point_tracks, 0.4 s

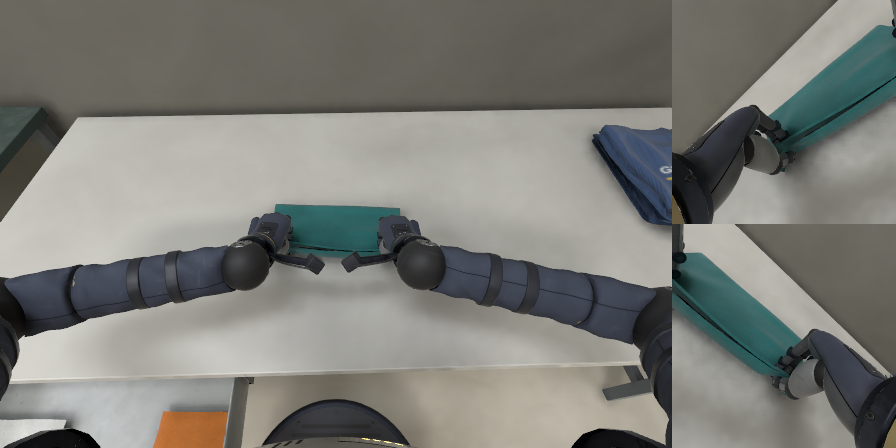R 105 53 687, 0 44 90, -6 -90 44, 6, tips 16 31 125, 21 52 126, 4 53 126, -13 48 121, -28 49 109. L -111 46 693, 0 40 92, -9 91 -40, 8, tips 16 -33 125, 21 -55 126, 4 -57 126, -13 -49 122, -28 -50 109. Base. Head 0 54. Camera 1409, 0 -59 -81
0: (392.5, 223.1, 0.579)
1: (384.2, 253.3, 0.681)
2: (382.7, 242.0, 0.693)
3: (0.016, 0.031, 0.125)
4: (0.021, 0.052, 0.126)
5: (0.004, 0.053, 0.126)
6: (-0.013, 0.048, 0.121)
7: (-0.028, 0.049, 0.109)
10: (274.4, 221.8, 0.583)
11: (283.3, 250.2, 0.687)
12: (285.2, 238.2, 0.698)
13: (0.016, -0.033, 0.125)
14: (0.021, -0.055, 0.126)
15: (0.004, -0.057, 0.126)
16: (-0.013, -0.049, 0.122)
17: (-0.028, -0.050, 0.109)
base: (0.000, 0.000, 0.000)
head: (0.000, 0.944)

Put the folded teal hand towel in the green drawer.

0: (393.5, 218.5, 0.574)
1: (384.8, 249.1, 0.676)
2: (383.7, 240.6, 0.685)
3: (0.020, 0.072, 0.104)
4: (0.018, 0.028, 0.114)
5: (0.005, 0.039, 0.119)
6: (-0.013, 0.047, 0.121)
10: (273.7, 216.9, 0.575)
11: (282.9, 245.0, 0.681)
12: (284.3, 236.4, 0.689)
13: (0.020, -0.072, 0.104)
14: (0.019, -0.032, 0.115)
15: (0.005, -0.044, 0.119)
16: (-0.013, -0.048, 0.121)
17: (-0.028, -0.051, 0.109)
head: (0.000, 0.942)
